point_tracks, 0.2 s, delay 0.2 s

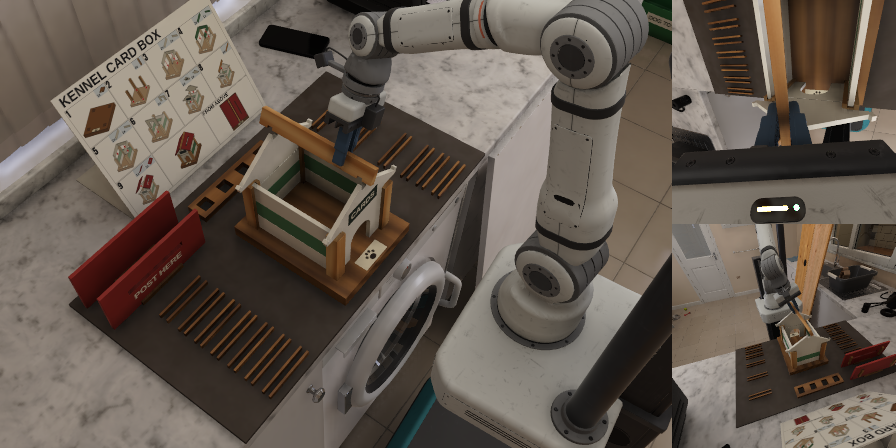R 12 -118 1242, -23 79 57, 55 -38 75, 11. Base. Camera 1213, 0 -59 -81
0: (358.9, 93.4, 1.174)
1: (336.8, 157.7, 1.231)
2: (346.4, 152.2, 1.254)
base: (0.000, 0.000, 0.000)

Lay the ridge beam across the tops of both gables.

0: (358.3, 100.0, 1.187)
1: (338.1, 162.3, 1.248)
2: (344.3, 158.7, 1.263)
base: (0.000, 0.000, 0.001)
